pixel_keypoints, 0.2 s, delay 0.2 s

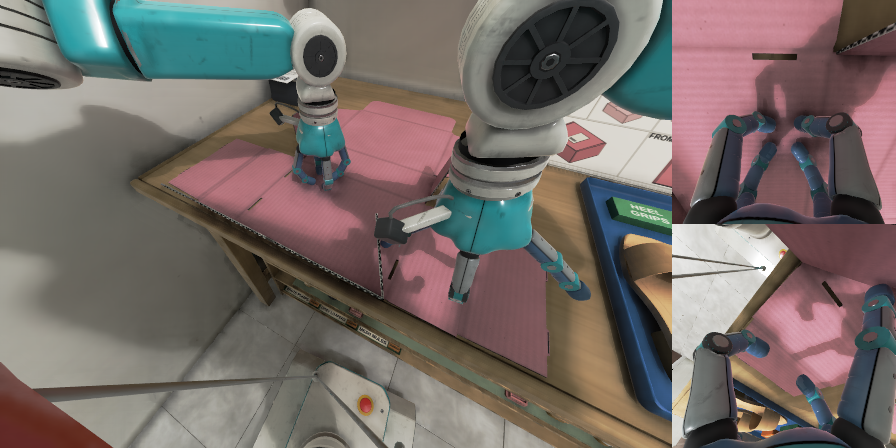R 151 52 267, 21 70 68, 49 -68 55, 43, tips 0 -28 111, 94 0 110, 0 28 111, -96 0 108. L -27 -92 453, 0 61 79, -28 -76 59, 31, tips 0 23 120, 21 0 120, 0 -21 119, -21 0 120. Base. Head 22 51. Camera 307, 0 -63 -78

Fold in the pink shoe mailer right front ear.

R609432452588598461602529475t500500500i503500498m500501500r501500501 L482361534483428532490458515t500505503i508500503m500492503r492500503 B500500500 E499500
